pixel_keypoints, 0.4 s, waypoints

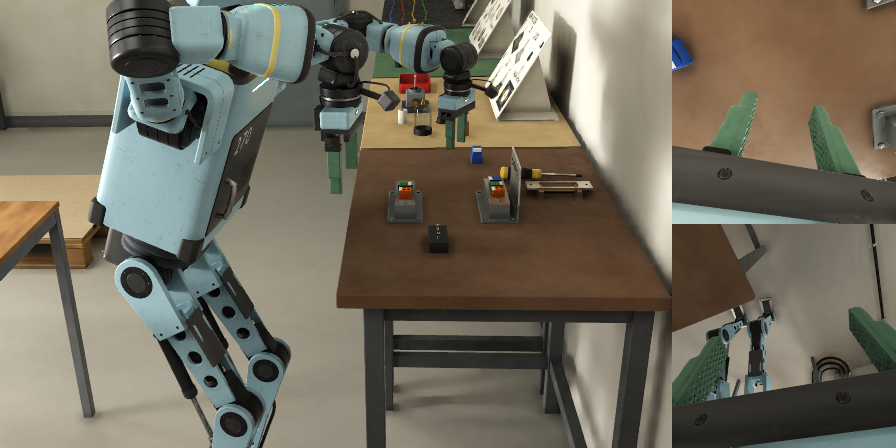R 14 -84 1395, 3 92 40, -23 40 -89, 110. L 301 -210 2102, 2 92 40, -57 34 -75, 48. Base. Camera 758, -3 -92 -40

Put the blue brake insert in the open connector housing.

R505319500 L641292548639364545638353549 B500500500
